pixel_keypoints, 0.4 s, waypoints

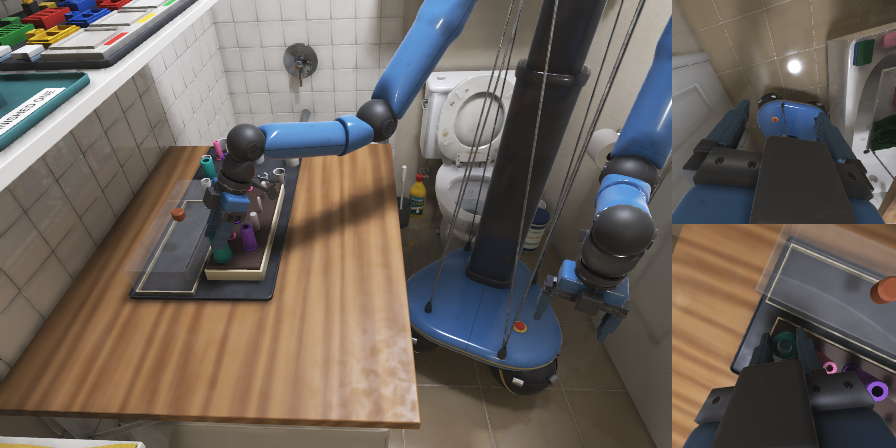R -261 30 864, -38 84 38, -53 -54 65, 35. L 426 177 728, 4 75 66, -89 -27 37, 94. Camera 683, -4 -75 -66

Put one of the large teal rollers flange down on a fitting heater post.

R395448502385532498374508506 L756578500698626500766660500
